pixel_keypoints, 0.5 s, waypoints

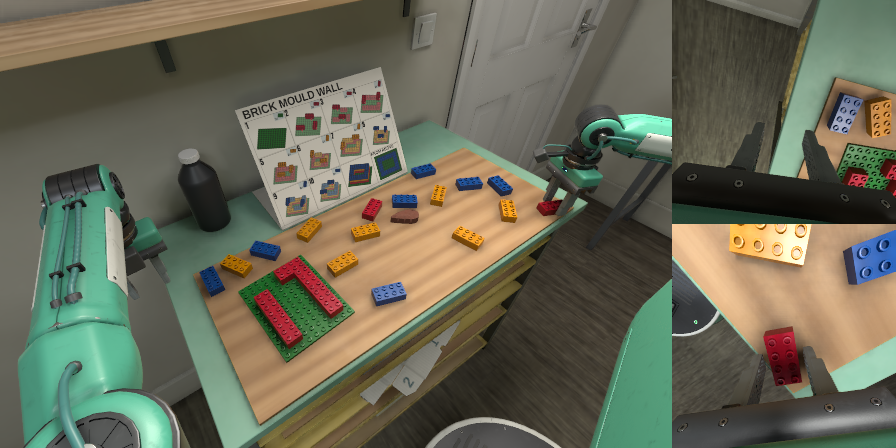R 548 -51 836, 3 72 69, -14 -68 72, 44. L -340 108 608, 3 72 69, 79 -45 43, 44. Camera 600, -4 -72 -70

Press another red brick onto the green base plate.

R738410504721478514711462493 L281520499331574499295601500
